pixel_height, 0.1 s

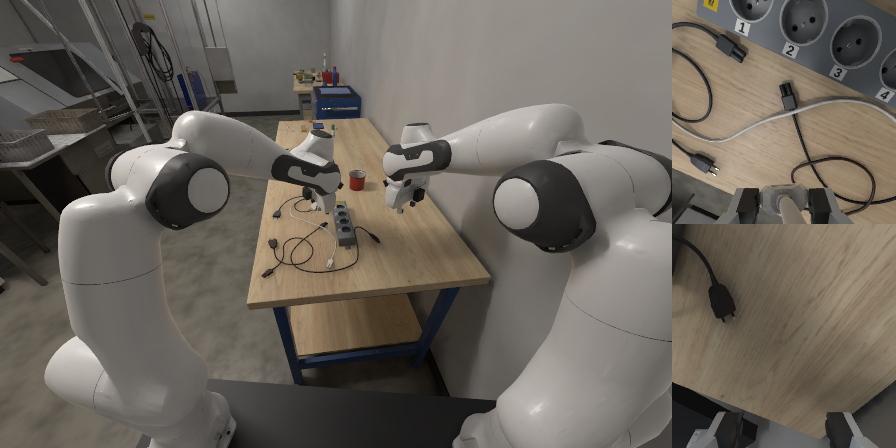R 256 504 725, 5 100 -7, 78 0 63, 58. L -77 530 782, -12 99 11, 50 16 -85, 34. Camera 666, 0 63 78, 100 0 0

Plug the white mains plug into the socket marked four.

R406206162 L321204138509494485467
